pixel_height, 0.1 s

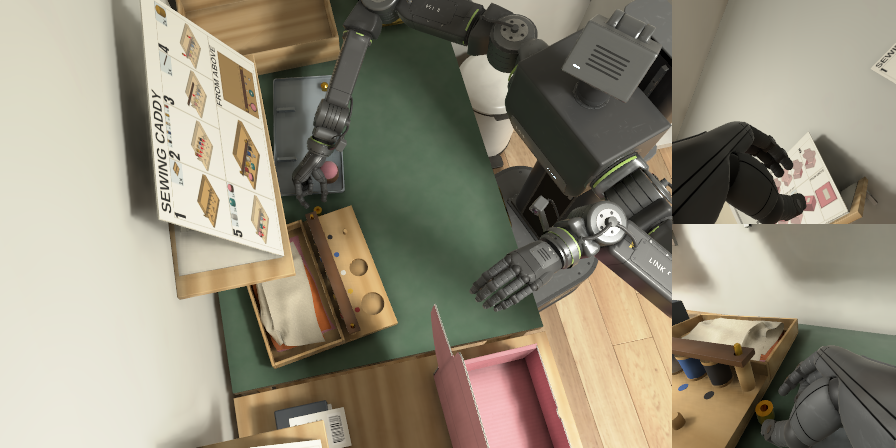R -113 1427 605, 25 71 -66, -94 0 -35, 17, tips 13 19 104, 13 60 105, 5 36 62, -8 34 56, -17 33 50. L 179 968 261, -71 54 -45, 46 84 29, 26, tips 13 -20 104, 18 -59 105, 4 -59 105, -11 -60 102, -23 -61 92. Base. Camera 1458, -4 93 36, 100 4 0

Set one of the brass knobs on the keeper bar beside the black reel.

R314203026500500500500t500500500i500500500m501500500r500501500l500501500 L482289491500500500499t500500500i500500500m500500500r500501499l500500500 B500500500
